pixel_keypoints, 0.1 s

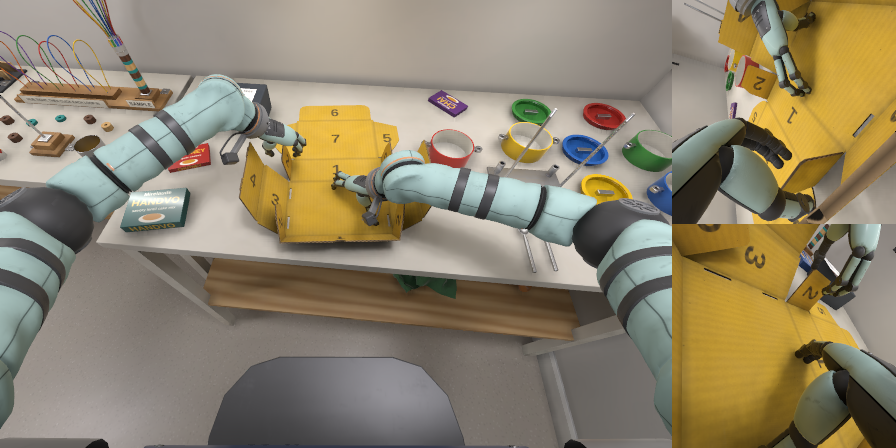R 42 -41 677, -1 52 85, -65 -65 39, 81, tips 13 -29 91, 17 107 92, 3 110 90. L -120 -163 665, -15 19 97, -98 9 -17, 40, tips 13 -13 105, 18 -66 105, 4 -66 105. Base. Head 0 52. Camera 551, 0 -53 -85

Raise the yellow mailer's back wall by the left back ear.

R521425519532497514504457515t500513509i500492505m501495503 L446359531434398525462396526t500500500i500500500m500500500 B500500500
